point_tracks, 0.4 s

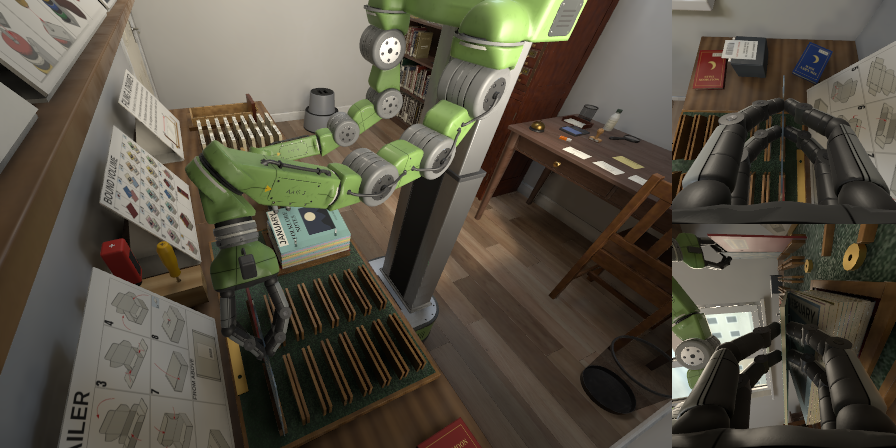R -162 -40 908, 39 74 -54, -12 63 77, 3, tips 19 -9 147, 18 10 147, -18 10 147, -18 -9 146. L -106 174 444, 23 97 4, -92 22 -33, 0, tips 18 6 146, 18 -6 146, -18 -8 146, -18 6 146. Base. Camera 695, 5 -75 -66
0: (269.6, 182.6, 0.973)
1: (280.6, 206.9, 0.899)
2: (280.7, 212.0, 0.917)
3: (0.019, -0.009, 0.147)
4: (0.018, 0.010, 0.147)
5: (-0.018, 0.010, 0.147)
6: (-0.018, -0.009, 0.146)
10: (242.8, 262.6, 0.439)
11: (255.4, 344.8, 0.440)
12: (269.1, 339.9, 0.447)
13: (0.018, 0.006, 0.146)
14: (0.018, -0.006, 0.146)
15: (-0.018, -0.008, 0.146)
16: (-0.018, 0.006, 0.146)
base: (0.000, 0.000, 0.000)

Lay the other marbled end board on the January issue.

0: (268.6, 179.7, 0.978)
1: (279.4, 201.6, 0.897)
2: (279.7, 210.8, 0.929)
3: (0.019, -0.017, 0.146)
4: (0.018, 0.020, 0.146)
5: (-0.018, 0.021, 0.146)
6: (-0.018, -0.019, 0.146)
10: (233.3, 223.8, 0.389)
11: (247.7, 316.7, 0.390)
12: (263.2, 311.6, 0.397)
13: (0.018, 0.004, 0.144)
14: (0.018, -0.003, 0.144)
15: (-0.018, -0.003, 0.145)
16: (-0.018, 0.001, 0.144)
